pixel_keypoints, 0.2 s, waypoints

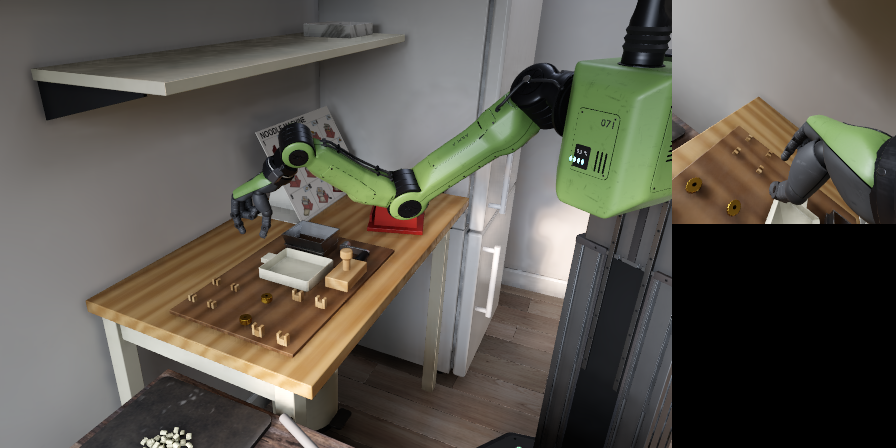R -178 13 1118, 0 91 42, -92 -17 36, 21, tips 15 22 124, 16 72 126, 6 43 74, -10 40 66. Base. Camera 1467, 0 -91 -41

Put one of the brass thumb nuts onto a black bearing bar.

R412428500t500500500i500500500m500500499r500500499 B501500553
